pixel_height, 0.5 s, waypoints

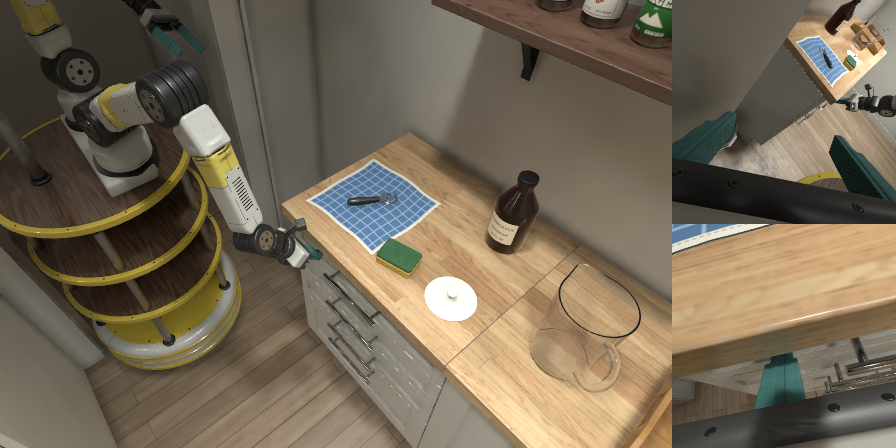R -75 978 745, 50 77 40, 62 0 -78, 0. L -467 655 1295, 69 57 -45, -26 -38 -89, 110. Camera 1018, -2 75 66, 100 2 0

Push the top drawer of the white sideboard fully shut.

R309258044500499499540 L188049363500500500500
